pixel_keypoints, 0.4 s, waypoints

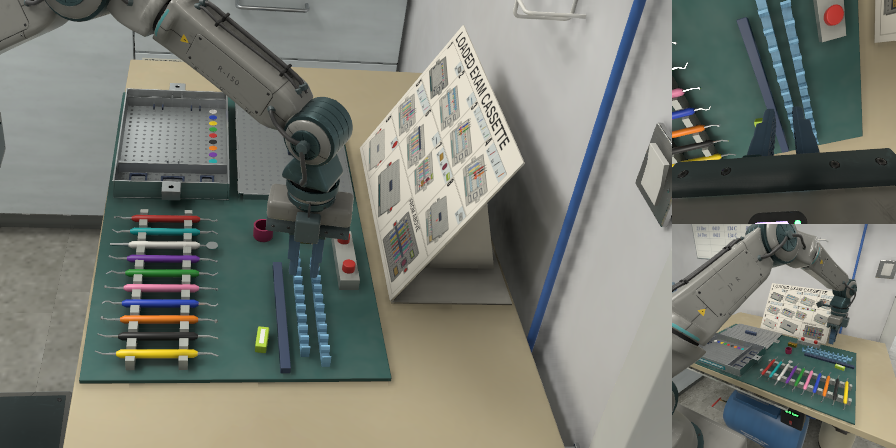R -45 59 1304, -10 78 61, 99 12 1, 18. Base. Camera 949, 10 -79 -61

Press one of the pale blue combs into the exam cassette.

R494496526472592523498593526 B500500500
